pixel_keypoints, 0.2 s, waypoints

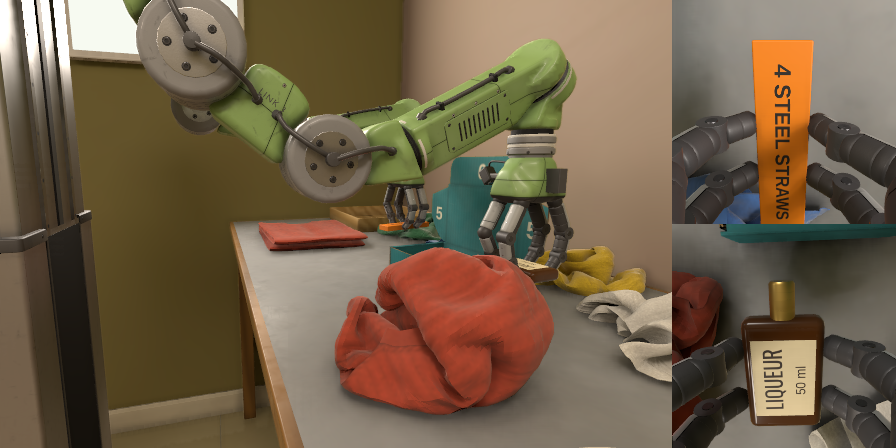R 264 56 556, 0 99 15, 93 -6 37, 46, tips 19 -31 146, 18 31 146, -18 31 147, -18 -31 146. L 172 -4 986, 0 99 16, -51 -14 85, 28, tips 18 21 146, 18 -24 146, -18 -23 146, -18 22 146. Base. Camera 241, 0 -99 -16

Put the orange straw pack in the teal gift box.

R683418524666545523689540524t500506499i500491498m500491498r500507498 L566414495561485489568488500t500494498i500508498m500508498r500492498 B500500500
